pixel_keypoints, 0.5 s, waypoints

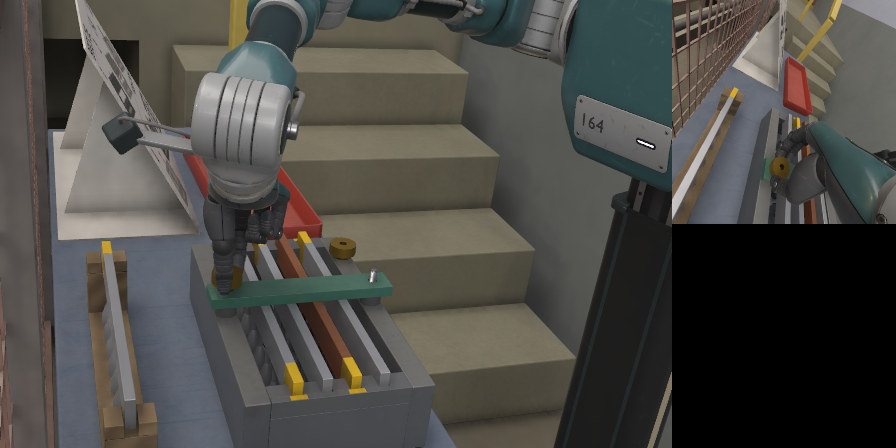R -110 47 868, -10 90 42, 0 -42 91, 24, tips 15 26 124, 24 64 125, 6 65 125, -10 42 57, -22 41 51. Base. Camera 549, 10 -90 -43

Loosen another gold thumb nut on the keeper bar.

R396406498403574517379564481t501521494i498490497m500493497r499501499l500500500 B500500500
